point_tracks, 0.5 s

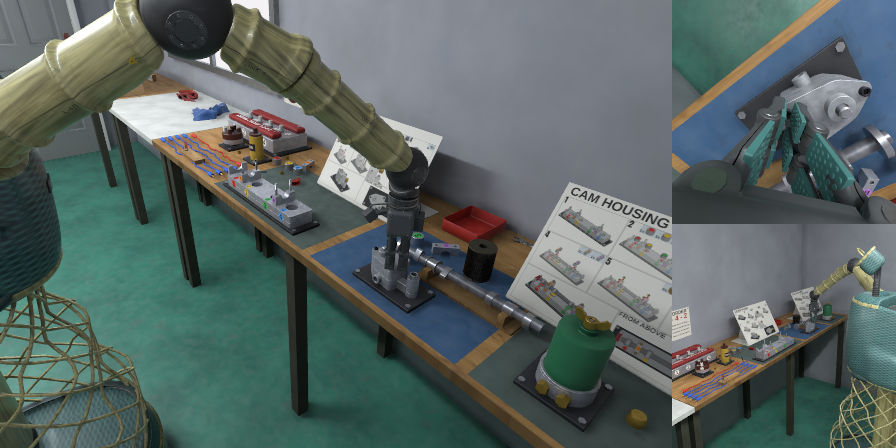R 140 86 966, -2 86 50, 21 -49 85, 8. Base. Camera 641, 2 -87 -49
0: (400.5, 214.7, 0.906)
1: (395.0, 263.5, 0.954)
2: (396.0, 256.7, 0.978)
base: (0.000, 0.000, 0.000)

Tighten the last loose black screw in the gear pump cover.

0: (397.5, 216.3, 0.901)
1: (388.2, 262.4, 0.959)
2: (396.6, 261.6, 0.962)
